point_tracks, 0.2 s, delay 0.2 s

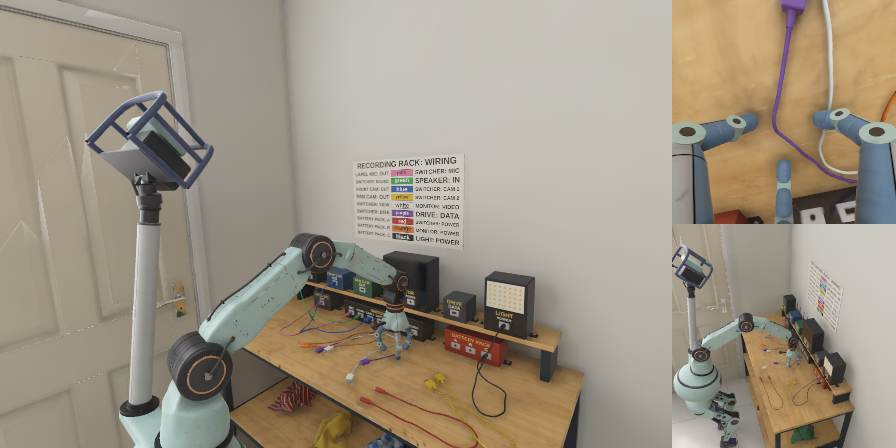R 206 437 1164, 4 99 16, 1 -16 99, 66, tips 0 -39 141, 37 21 142, -37 21 142. Base. Camera 628, -5 -99 -15
0: (394.2, 316.8, 1.145)
1: (397.0, 356.5, 1.121)
2: (392.8, 343.3, 1.207)
3: (0.000, -0.039, 0.141)
4: (0.037, 0.021, 0.142)
5: (-0.037, 0.021, 0.142)
base: (0.000, 0.000, 0.000)

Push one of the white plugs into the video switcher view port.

0: (394.2, 315.8, 1.145)
1: (396.8, 355.2, 1.123)
2: (392.9, 342.7, 1.204)
4: (0.034, 0.019, 0.141)
5: (-0.034, 0.020, 0.141)
